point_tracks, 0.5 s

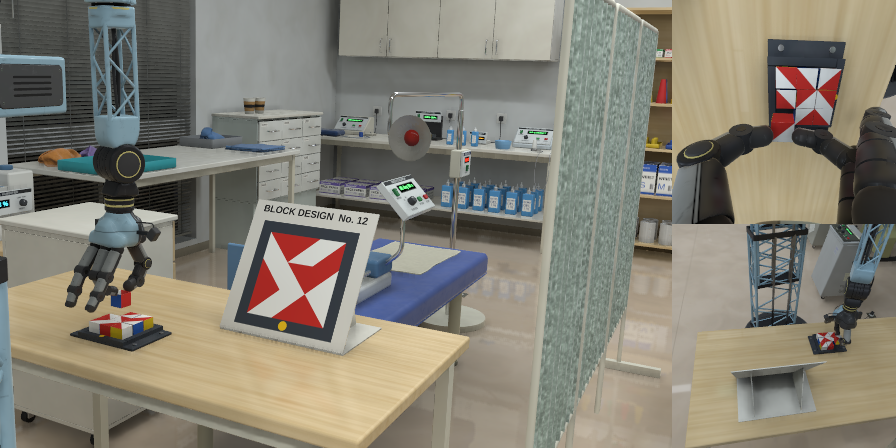R -460 145 1611, -4 98 18, -48 14 -86, 22, tips 0 -25 158, 30 110 169, 0 20 160, -30 106 171. Camera 559, 3 -98 -20
0: (118.7, 236.0, 1.590)
1: (126.3, 289.0, 1.630)
2: (112.0, 293.3, 1.593)
3: (0.000, -0.025, 0.158)
4: (0.030, 0.110, 0.169)
5: (0.000, 0.020, 0.160)
6: (-0.030, 0.106, 0.171)

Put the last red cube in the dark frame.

0: (117.7, 239.2, 1.593)
1: (122.8, 292.8, 1.626)
2: (113.6, 295.7, 1.602)
3: (0.000, -0.022, 0.157)
4: (0.030, 0.114, 0.166)
5: (0.000, 0.015, 0.158)
